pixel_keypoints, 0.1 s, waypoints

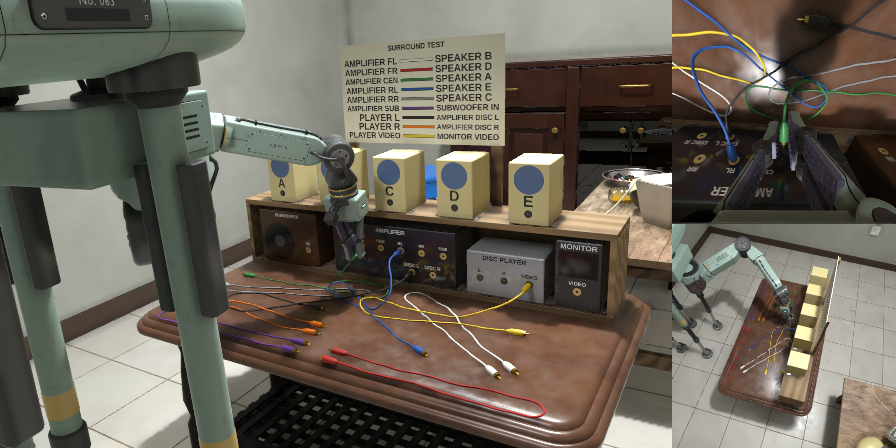R 46 61 1405, 19 86 47, -86 -8 50, 10. Base. Camera 562, -8 -96 -28

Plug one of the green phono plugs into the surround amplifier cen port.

R523467509537535509529533506 B500501500
